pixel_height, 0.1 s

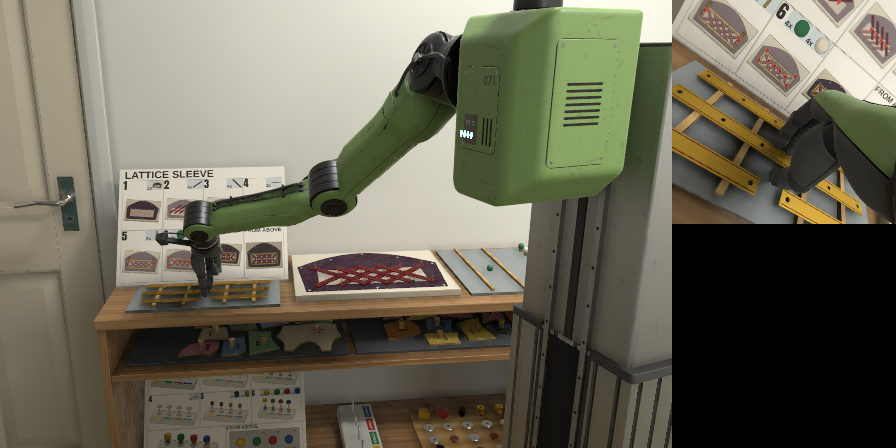R -304 518 1293, 1 100 5, -12 -5 99, 24, tips 15 27 124, 23 66 125, 6 66 125, -10 40 66. Base. Camera 548, 0 27 96, 100 0 0

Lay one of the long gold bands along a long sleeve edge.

R204284034501500501500t500499500i501500500m500500500r500500500 B500500500
